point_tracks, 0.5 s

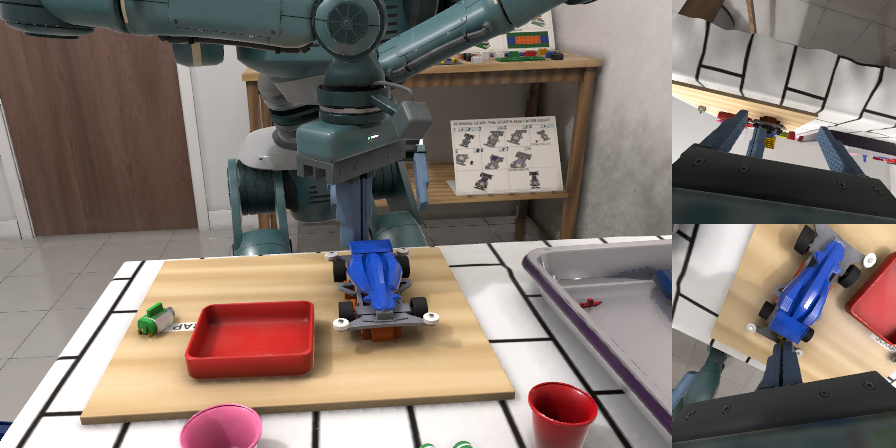R 19 11 583, 2 92 38, -67 30 -68, 2. L 53 -30 696, 3 87 -49, 100 -2 2, 96. Base. Camera 283, -3 -93 -37
0: (352.0, 118.3, 0.538)
1: (360.1, 230.9, 0.591)
2: (346.6, 237.5, 0.576)
10: (371.8, 122.7, 0.755)
11: (425.1, 197.9, 0.698)
12: (331.0, 200.1, 0.695)
base: (0.000, 0.000, 0.000)

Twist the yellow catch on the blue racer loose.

0: (352.1, 118.4, 0.537)
1: (364.6, 228.7, 0.596)
2: (342.2, 240.0, 0.570)
